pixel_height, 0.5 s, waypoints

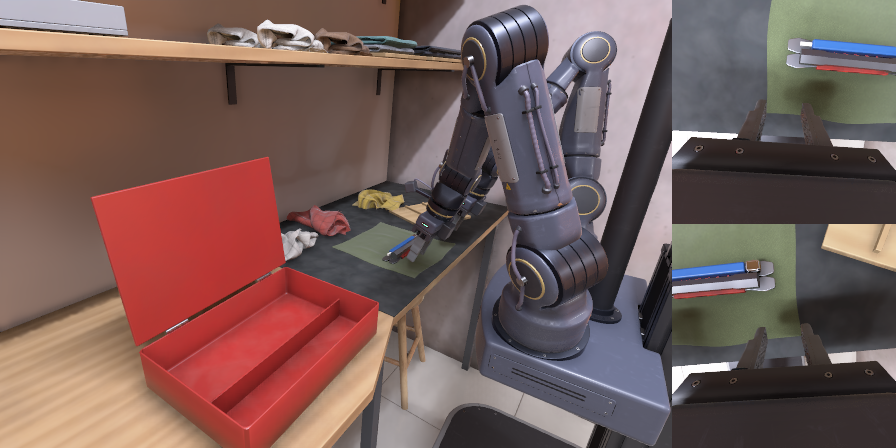R 341 411 1000, -27 94 21, 62 0 78, 41. L 210 412 838, -27 94 22, 62 0 78, 42. Base. Camera 471, 1 38 93, 100 -2 0

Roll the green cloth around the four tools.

R448240017500500500500 L414267016500500500500 B500500500
